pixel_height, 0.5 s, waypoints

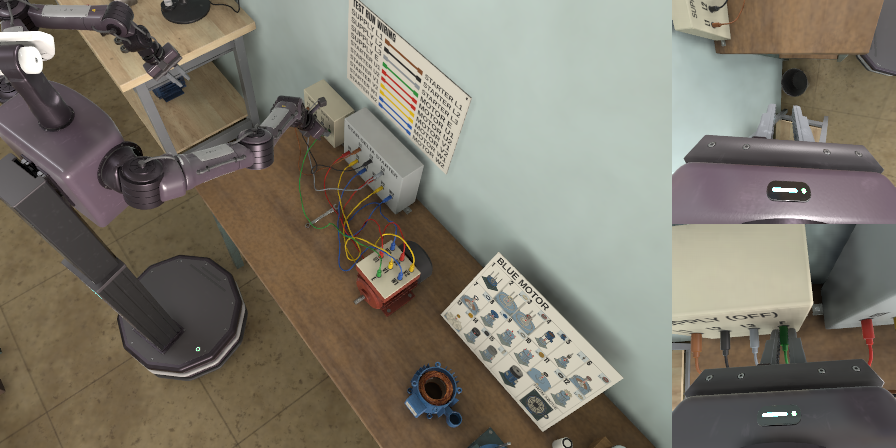R -42 1435 1179, 47 82 34, 59 -1 -81, 12. L -508 1232 1231, 38 91 13, -77 39 -51, 23. Base. Camera 1520, 0 87 49, 100 0 0

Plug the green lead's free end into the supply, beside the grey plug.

R325130084502500499489 L182078286500500500500 B500500500
